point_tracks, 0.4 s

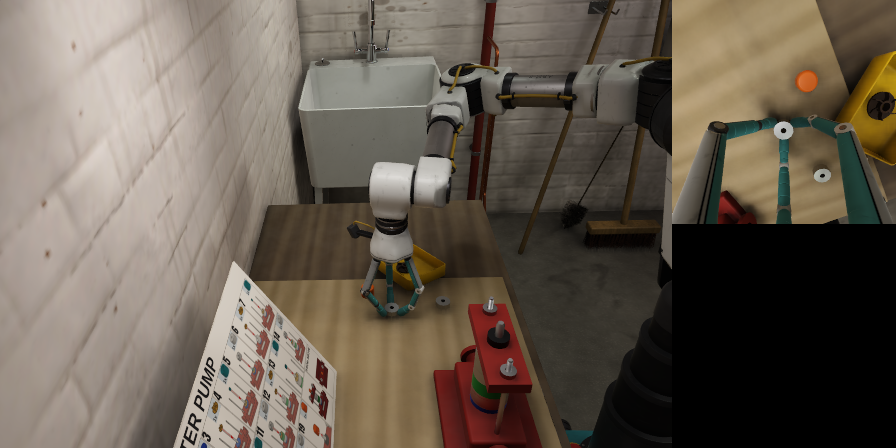R 115 173 1101, 6 83 55, 86 -32 39, 24, tips 0 -19 199, 15 9 199, -16 10 199. Camera 788, -5 -83 -56
0: (390.5, 260.9, 1.034)
1: (381.6, 311.1, 1.092)
2: (399.3, 302.9, 1.109)
3: (0.000, -0.019, 0.199)
4: (0.015, 0.009, 0.199)
5: (-0.016, 0.010, 0.199)

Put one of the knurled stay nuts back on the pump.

0: (393.1, 235.8, 0.996)
1: (386.5, 288.1, 1.055)
2: (398.3, 282.3, 1.068)
3: (0.000, -0.015, 0.198)
4: (0.008, 0.005, 0.197)
5: (-0.010, 0.006, 0.197)
